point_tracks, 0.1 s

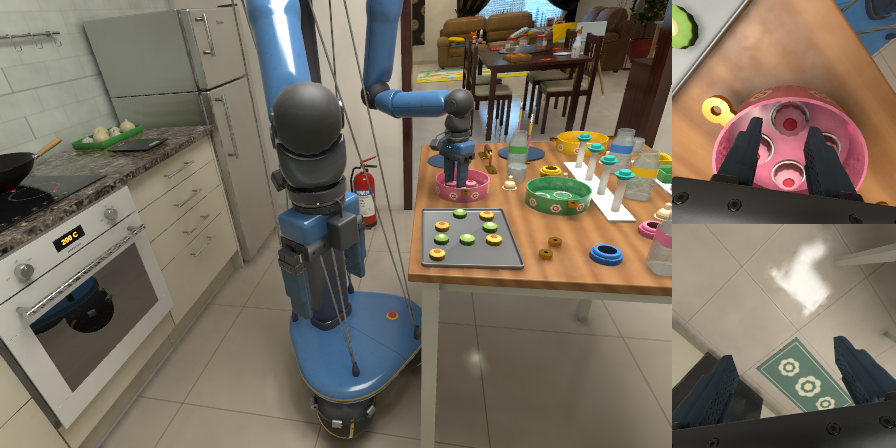R -8 83 516, 10 87 48, 68 -41 61, 94. L 352 -128 1135, 10 87 48, -41 -40 82, 42. Base. Camera 519, -10 -87 -48
0: (318.3, 204.5, 0.458)
1: (297.9, 307.9, 0.481)
2: (356.5, 264.2, 0.550)
10: (456.2, 139.9, 1.077)
11: (447.3, 176.4, 1.160)
12: (461.3, 182.9, 1.109)
base: (0.000, 0.000, 0.000)

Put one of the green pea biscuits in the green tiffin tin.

0: (318.5, 204.7, 0.458)
1: (298.2, 308.2, 0.481)
2: (356.8, 264.4, 0.550)
10: (466.4, 134.0, 1.045)
11: (457.4, 171.7, 1.129)
12: (470.4, 178.7, 1.076)
